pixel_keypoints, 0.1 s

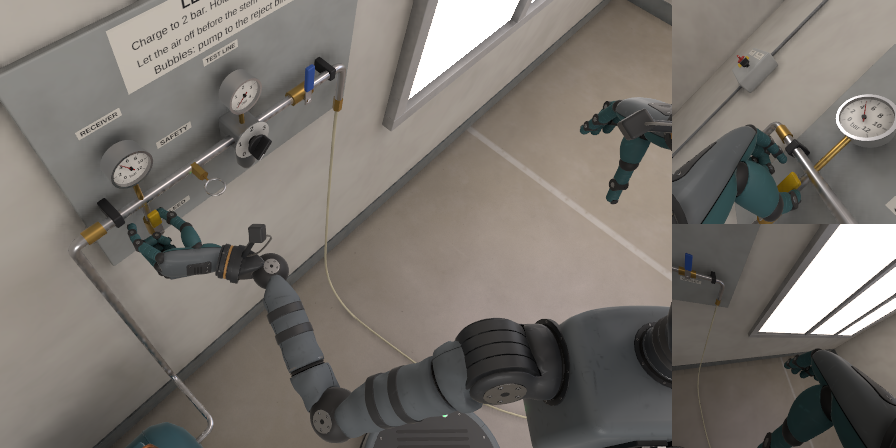R 373 -90 715, -9 49 86, -2 -87 49, 96, tips 15 -12 123, 21 106 124, 4 106 125, -13 107 122, -28 104 102. L -317 -3 860, -70 -65 29, 68 -49 55, 24, tips 15 -20 124, 15 -73 125, 6 -44 74, -10 -40 66, -21 -39 60. Camera 1866, 9 -49 -87

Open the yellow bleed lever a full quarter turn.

R816314499774456499751356499 L362568503322494494311502510t501473493i501501500m500500500r500500500l500500500
